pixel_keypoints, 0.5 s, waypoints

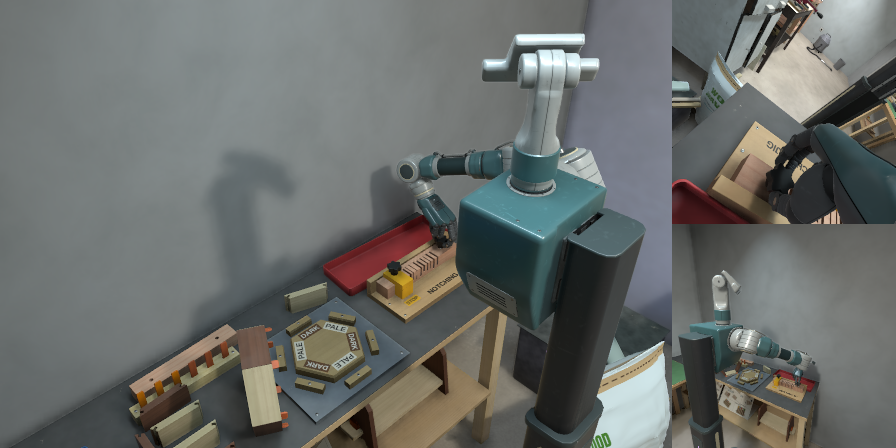R 302 41 1790, 5 81 58, 65 41 -64, 28, tips 13 25 124, 23 68 125, 4 69 126, -10 43 56, -22 42 51. Base. Camera 1186, -5 -81 -59

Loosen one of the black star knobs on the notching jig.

R605468500596514502611526499t500498500i500503500m500502500r500500500l500500500 B500500500
